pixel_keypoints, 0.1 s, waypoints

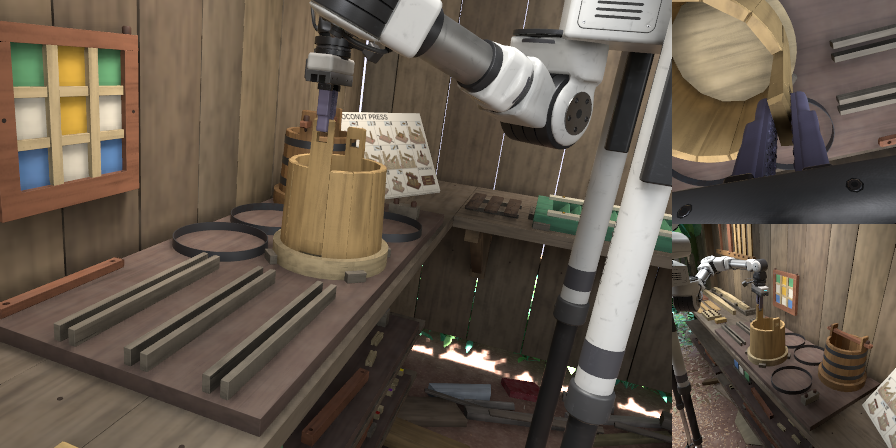R -20 -181 1004, -12 97 23, -37 18 -91, 12. Base. Camera 430, 10 -95 -29

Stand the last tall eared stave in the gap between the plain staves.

R495256503489357497486357508 B501500500
